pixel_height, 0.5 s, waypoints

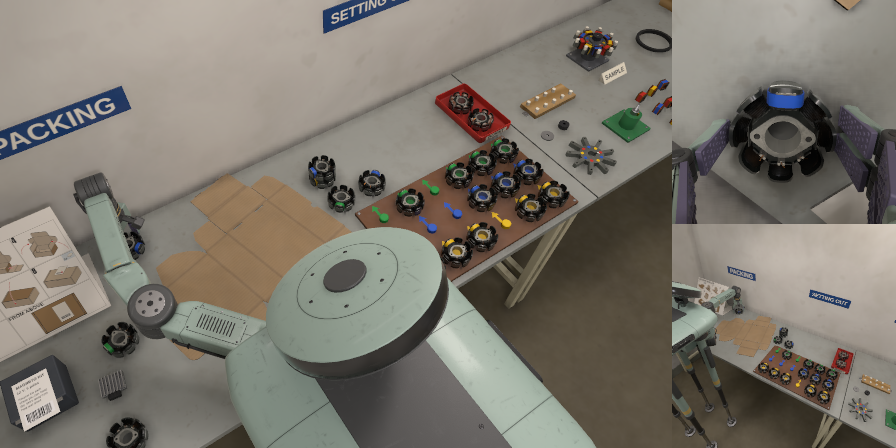R -579 1204 777, 0 100 0, -17 0 -99, 93. Base. Camera 1225, 0 82 58, 100 0 0

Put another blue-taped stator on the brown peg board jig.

R127245021500500500479 B500500500
